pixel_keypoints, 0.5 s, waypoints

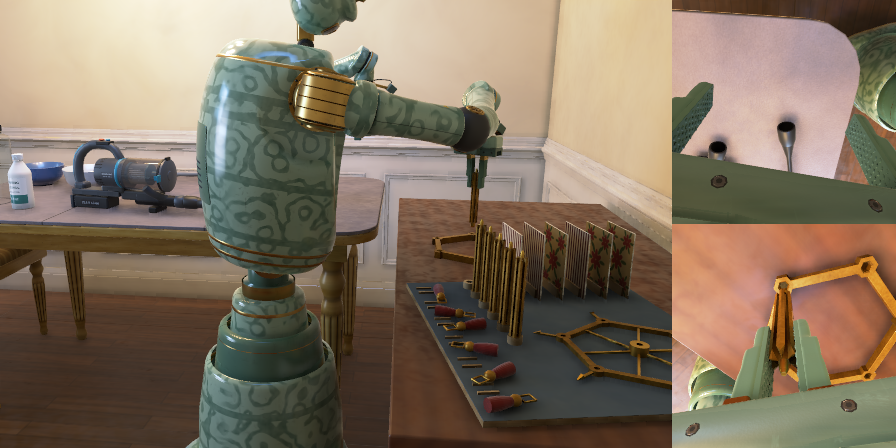R 356 -105 1550, -1 97 24, 81 15 -57, 17. L 80 -268 1815, 0 97 25, -28 24 -93, 110. Base. Camera 435, 1 -97 -25

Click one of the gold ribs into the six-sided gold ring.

R641373502635442500642444506 L526304500 B500500500
